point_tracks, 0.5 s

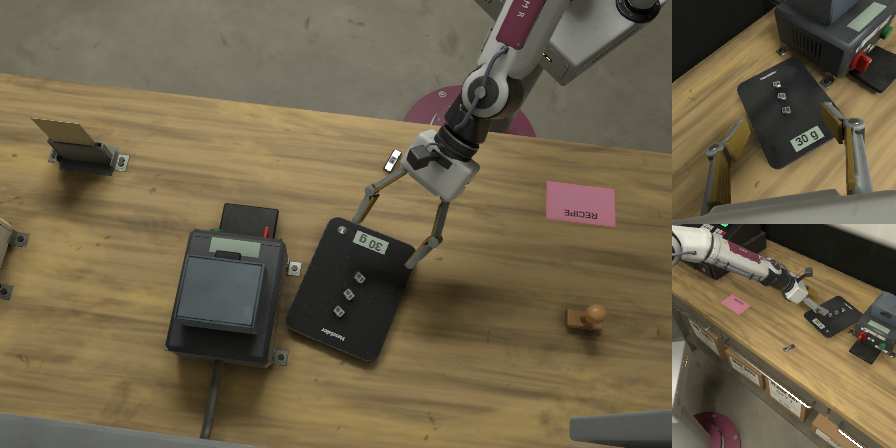R 82 21 977, -49 74 46, -75 -63 21, 99. Camera 1902, 2 -33 -94
0: (428.2, 178.9, 0.922)
1: (414.9, 260.1, 0.965)
2: (358.2, 213.0, 0.990)

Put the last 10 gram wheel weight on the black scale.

0: (436.0, 168.8, 0.914)
1: (422.3, 250.9, 0.958)
2: (365.0, 203.6, 0.983)
